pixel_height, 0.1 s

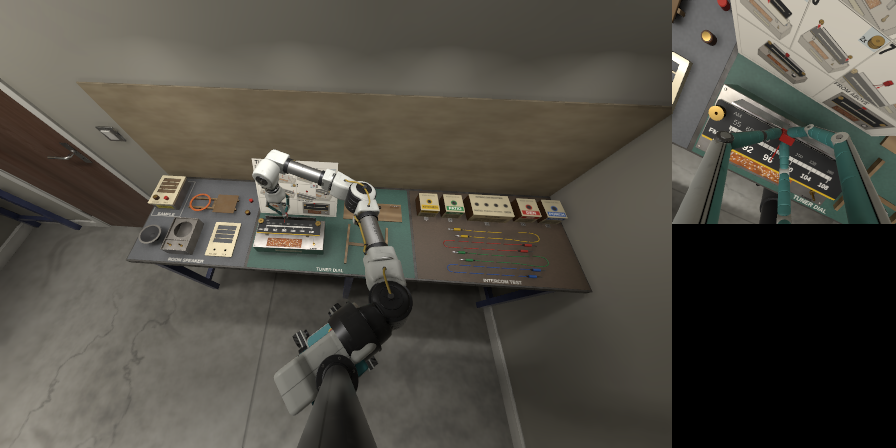R -254 935 545, 1 100 0, 100 -1 -5, 11, tips 0 -11 198, 10 6 199, -11 7 199. Base. Head -35 62. Camera 1079, 0 89 46, 100 0 0

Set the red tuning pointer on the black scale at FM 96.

R283213140500500497489t500502499i490497496m510497497 E501500
